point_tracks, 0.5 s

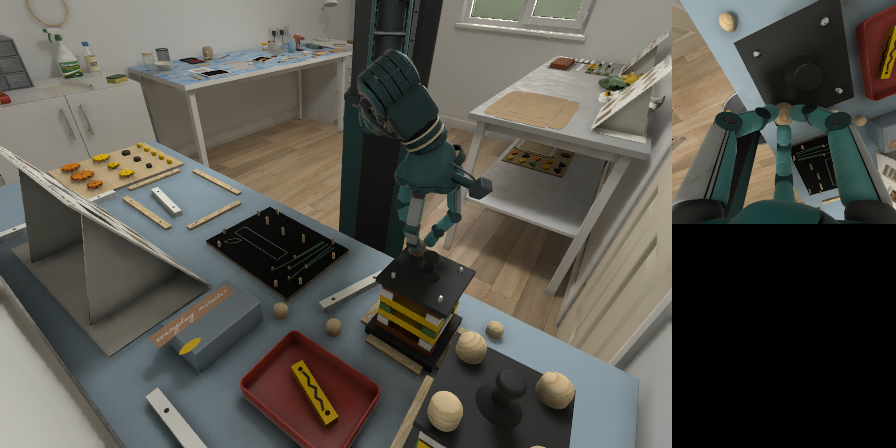R 135 22 562, -2 88 48, -100 -1 -1, 16, tips 0 -16 153, 14 8 152, -15 8 152. Base. Camera 501, 3 -81 -58
0: (429.2, 165.9, 0.504)
1: (429.5, 236.9, 0.562)
2: (407.2, 236.6, 0.562)
3: (0.000, -0.016, 0.153)
4: (0.014, 0.008, 0.152)
5: (-0.015, 0.008, 0.152)
base: (0.000, 0.000, 0.000)

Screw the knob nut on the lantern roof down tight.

0: (428.4, 169.6, 0.508)
1: (424.3, 242.7, 0.557)
2: (411.0, 236.8, 0.573)
3: (0.000, -0.013, 0.151)
4: (0.012, 0.007, 0.153)
5: (-0.009, 0.006, 0.152)
